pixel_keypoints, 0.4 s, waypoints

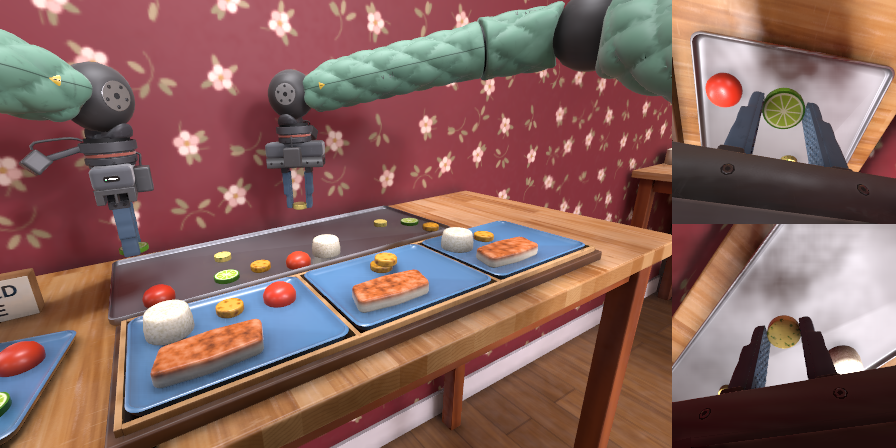R -75 -47 732, 5 95 31, 100 -2 -9, 29. L -311 29 537, 4 95 31, -45 -26 85, 37. Camera 1115, -5 -95 -31

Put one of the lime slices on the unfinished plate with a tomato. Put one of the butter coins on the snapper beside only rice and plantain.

R525365389516464394538464394 L331395364346521376350538371
